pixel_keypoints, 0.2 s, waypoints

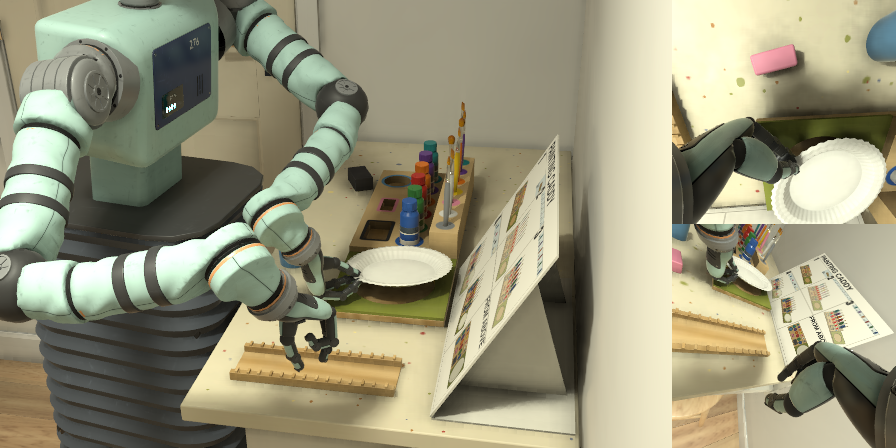R -32 173 1153, 4 90 44, 87 -25 44, 12, tips 13 22 104, 13 56 106, 5 36 62. L 28 89 1474, 83 5 55, 18 -97 -18, 0, tips 13 -32 105, 17 -42 105, 4 -43 105. Base. Camera 780, -3 -90 -44

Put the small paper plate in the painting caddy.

R469577500465703501483694499t500500500i500500500m500500500 L455573499517572501515590500t502486495i500505498m500503498 B500500500
